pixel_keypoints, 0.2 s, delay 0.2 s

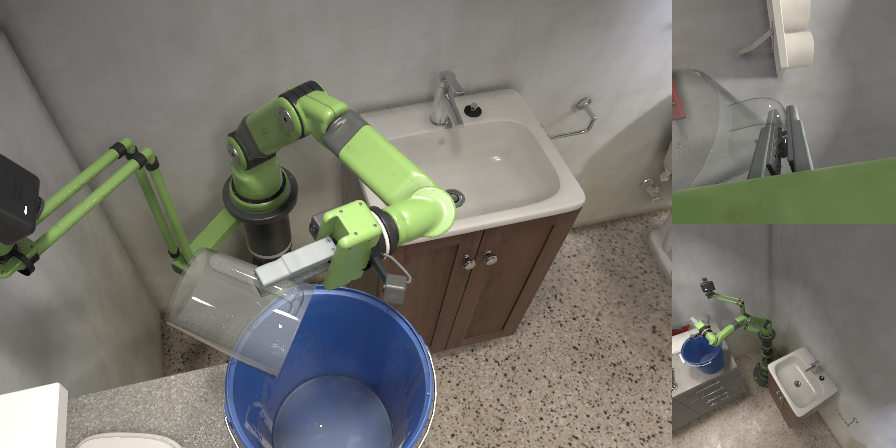R -87 65 597, -85 34 -40, 17 -54 -83, 9. Camera 1906, -1 -60 -80

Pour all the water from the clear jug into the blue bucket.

R505525502408592501409579513
